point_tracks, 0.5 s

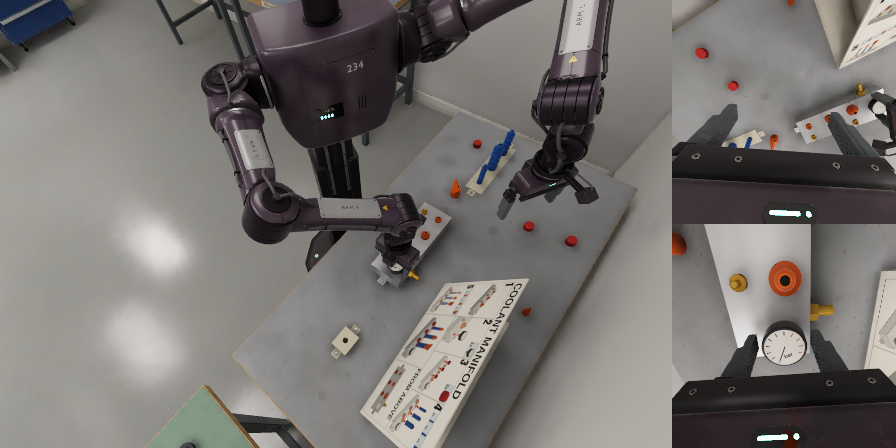R 172 117 987, 12 51 85, 75 52 -41, 63. L 432 -43 780, 12 51 85, -94 33 -6, 110. Base. Camera 1848, -12 -51 -85
0: (396.4, 244.7, 0.885)
1: (383.4, 255.8, 1.004)
2: (407.1, 272.1, 0.970)
10: (546.6, 170.2, 0.678)
11: (499.0, 213.3, 0.776)
12: (551.0, 194.8, 0.784)
base: (0.000, 0.000, 0.000)

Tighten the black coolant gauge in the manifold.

0: (396.1, 244.7, 0.885)
1: (382.9, 261.0, 0.997)
2: (407.4, 267.1, 0.978)
10: (546.6, 170.3, 0.678)
11: (499.0, 213.4, 0.776)
12: (551.0, 194.9, 0.784)
